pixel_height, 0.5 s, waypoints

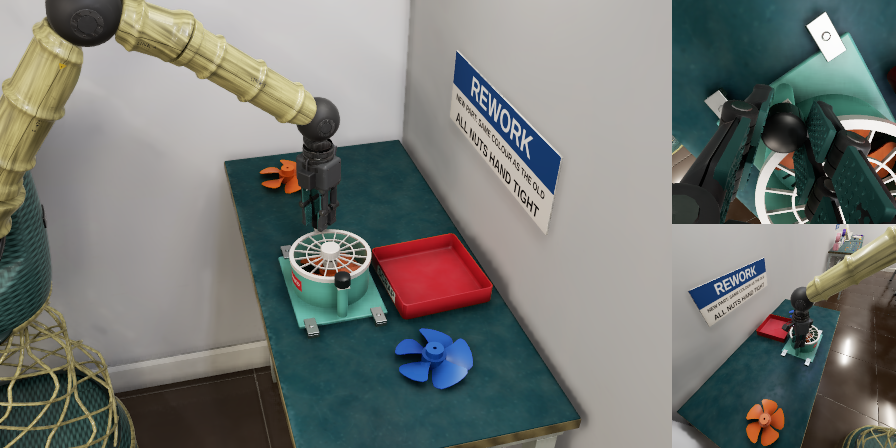R -36 913 1316, 0 100 -1, 79 0 -61, 28. Camera 1025, 0 58 82, 100 0 0

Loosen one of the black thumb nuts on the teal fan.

R318215112501380501496
